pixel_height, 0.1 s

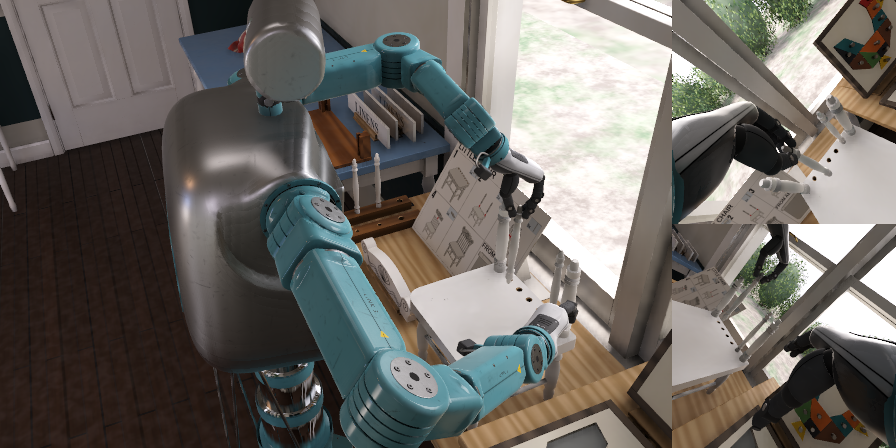R 296 854 795, 27 91 33, 57 -42 70, 96, tips 15 -12 123, 21 106 124, 4 106 125. L 300 778 1073, -1 100 0, -99 -1 -15, 7, tips 14 -35 124, 24 -56 126, 6 -57 125. Base. Camera 1216, -4 59 81, 100 7 0

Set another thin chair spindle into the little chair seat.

R548344363500500500500 L539219430500501499493t503482494i498511496m500507497 B500500500
